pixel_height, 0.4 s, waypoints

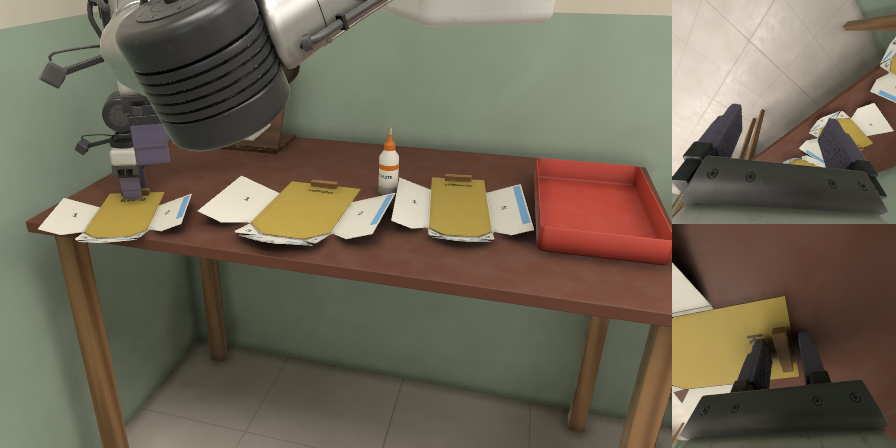R -442 499 1227, 0 100 0, -7 0 100, 36. L -237 237 746, 0 100 0, -27 0 96, 94. Base. Camera 516, 0 43 90, 100 0 0

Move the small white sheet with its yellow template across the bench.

R129178046500500500539 L151140278 B500500500
